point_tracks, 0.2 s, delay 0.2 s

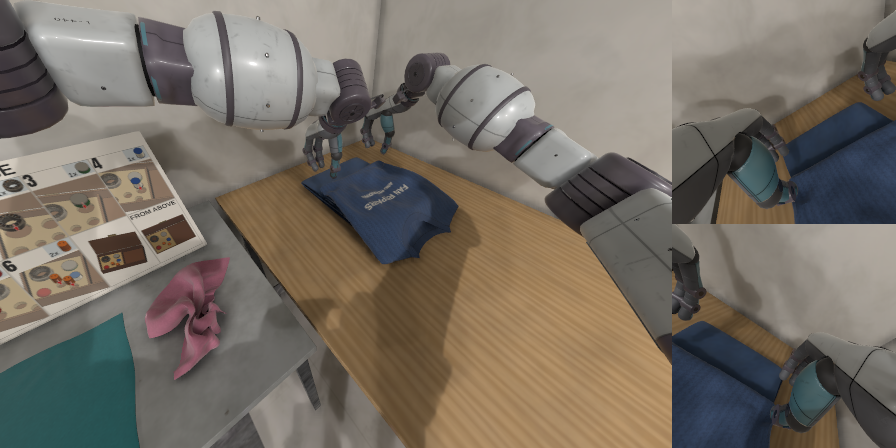R 138 -270 767, 1 71 70, -64 -53 55, 45, tips 22 26 153, 30 90 154, 6 91 154. L -30 -166 659, 4 69 72, 65 53 -55, 45, tips 21 -25 153, 30 -91 155, 6 -91 155. Base. Head -8 44. Camera 466, 0 -72 -69
0: (379.9, 106.5, 0.683)
1: (382.6, 147.5, 0.749)
2: (368.6, 141.2, 0.785)
3: (0.022, 0.026, 0.153)
4: (0.030, 0.090, 0.154)
5: (0.006, 0.091, 0.154)
10: (321.4, 125.4, 0.573)
11: (332.0, 170.9, 0.641)
12: (318.1, 162.3, 0.677)
13: (0.021, -0.025, 0.153)
14: (0.030, -0.091, 0.155)
15: (0.006, -0.091, 0.155)
base: (0.000, 0.000, 0.000)
head: (-0.140, 0.766)

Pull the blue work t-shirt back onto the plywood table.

0: (387.8, 103.2, 0.659)
1: (388.9, 146.2, 0.724)
2: (375.6, 139.1, 0.762)
5: (0.005, 0.091, 0.154)
10: (322.3, 120.8, 0.552)
11: (332.3, 168.5, 0.621)
12: (318.6, 159.1, 0.657)
head: (-0.138, 0.765)
